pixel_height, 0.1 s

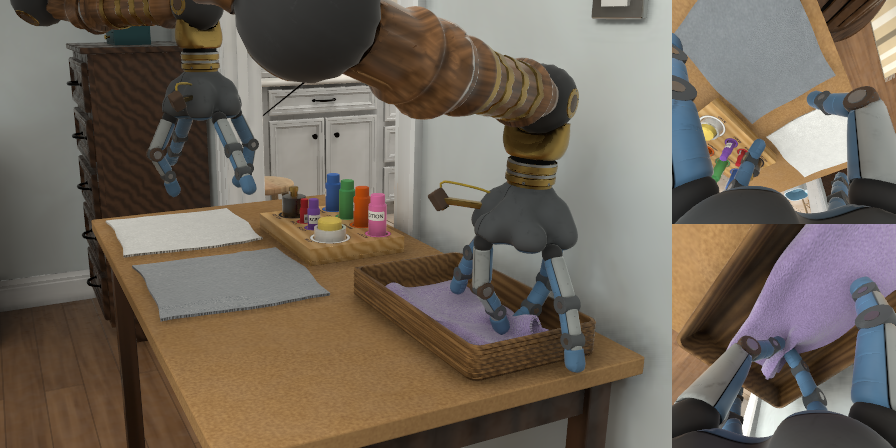R 222 379 891, -7 100 2, 91 5 42, 5, tips 0 -11 180, 119 0 176, 0 13 179, -120 0 175. L -215 266 1208, 0 100 0, -82 0 -58, 95, tips 0 57 179, 146 0 157, 0 -57 179, -144 0 159. Base. Camera 408, 0 27 96, 100 0 0

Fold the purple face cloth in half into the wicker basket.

R505321027501500499535t500481499i524500484m500520499r480500487 L206180142500500500501t500499500m500501500r497500498 B500500500
